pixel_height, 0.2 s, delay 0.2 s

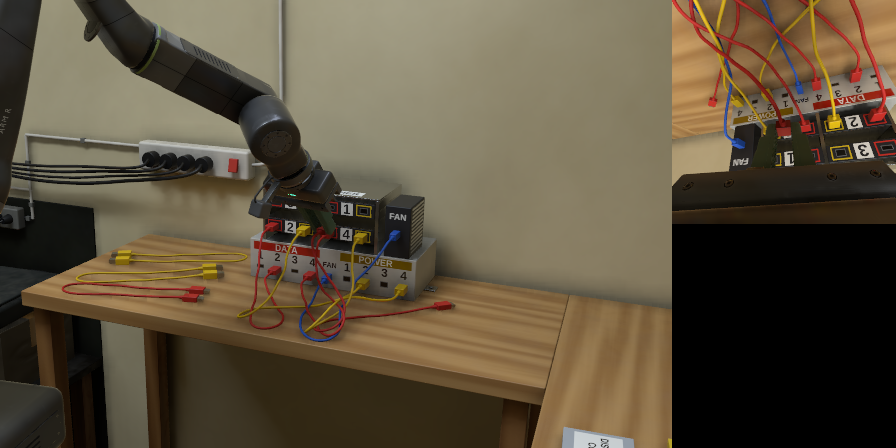R -14 349 1233, 35 78 53, -84 1 55, 16. Camera 494, 1 27 96, 100 -2 0

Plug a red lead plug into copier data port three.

R274234116500477501484
